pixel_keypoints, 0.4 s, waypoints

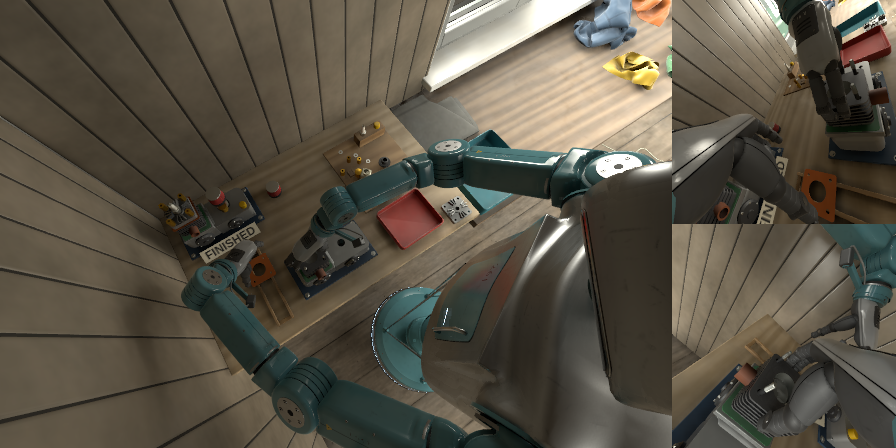R -69 92 866, 3 34 94, -85 51 -16, 72, tips 14 4 124, 21 91 125, 3 92 125. L -219 105 843, 3 35 94, -23 91 -34, 68, tips 15 10 124, 15 -103 124, 6 -44 74. Base. Camera 993, -3 -35 -94

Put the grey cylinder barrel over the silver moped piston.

R469530499490534499459562498t500497500i500504500m500503500 L404539499413582498424532501t500500500i500500500m500500500 B500500500
